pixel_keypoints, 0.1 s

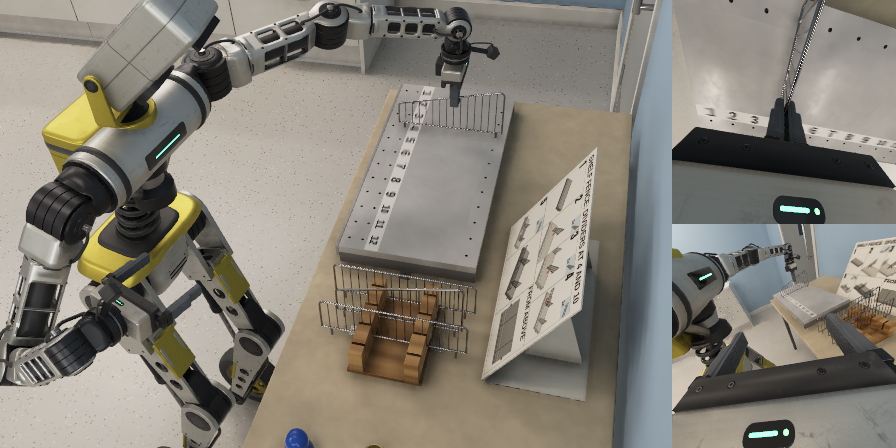R -285 89 1326, 58 -51 64, 81 42 -40, 110. L 288 -299 1893, 9 70 70, -29 69 -66, 3. Base. Camera 1296, -8 -70 -70

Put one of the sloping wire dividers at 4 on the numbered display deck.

R279638500 L618259502616323504618317502 B500500500
